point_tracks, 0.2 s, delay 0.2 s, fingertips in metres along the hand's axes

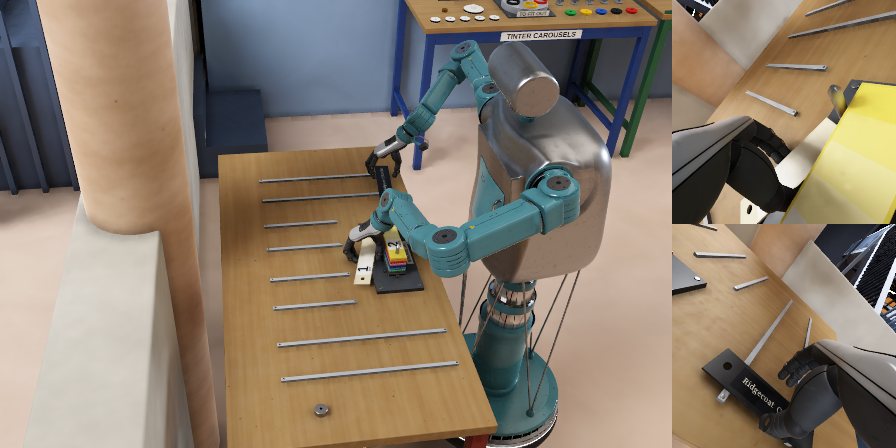R 155 -161 2332, -2 79 61, -100 1 -5, 51, tips 15 14 124, 21 79 125, 4 79 125. L 86 91 2036, 15 79 60, 97 -1 -23, 48, tips 15 -15 125, 21 -78 126, 4 -78 126. Base. Camera 1333, 2 -79 -61
0: (385.6, 141.1, 2.259)
1: (394.1, 173.0, 2.334)
2: (372.2, 173.1, 2.330)
3 thumb: (0.015, 0.014, 0.124)
4 index: (0.021, 0.079, 0.125)
5 middle: (0.004, 0.079, 0.125)
10: (360.2, 221.8, 1.965)
11: (377.6, 255.4, 2.029)
12: (353.8, 255.5, 2.044)
13 thumb: (0.015, -0.015, 0.125)
14 index: (0.021, -0.078, 0.126)
15 middle: (0.004, -0.078, 0.126)
base: (0.000, 0.000, 0.000)

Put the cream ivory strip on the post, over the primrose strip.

0: (385.6, 141.0, 2.259)
1: (394.2, 172.9, 2.334)
2: (372.2, 173.1, 2.330)
5 middle: (0.004, 0.080, 0.125)
10: (360.2, 222.0, 1.965)
11: (374.0, 255.7, 2.031)
12: (357.4, 255.7, 2.042)
13 thumb: (0.015, -0.021, 0.124)
14 index: (0.021, -0.071, 0.125)
15 middle: (0.004, -0.072, 0.125)
